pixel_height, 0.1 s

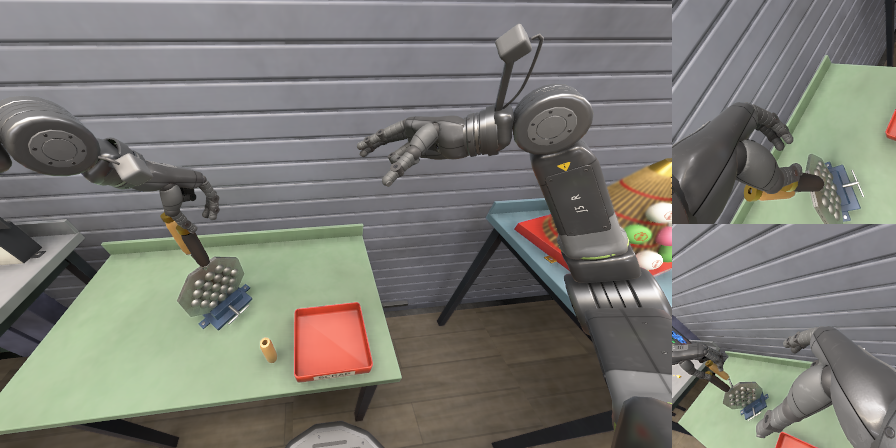R 68 181 363, -83 52 -19, -22 1 98, 96, tips 15 -12 123, 23 106 124, 6 106 125, -10 41 66, -21 39 60. L -267 297 349, 0 100 0, -44 0 -90, 27, tips 18 -25 125, 24 -67 125, 7 -66 125, -10 -40 57, -22 -42 51. Base. Camera 627, 0 66 75, 100 0 0

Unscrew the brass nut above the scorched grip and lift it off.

R375161445500500500500t500500500i500500500m500500500r500500500l501500500 L199214329500500500499t497498498i500499500m500500500r500500500l501501501 B500500500
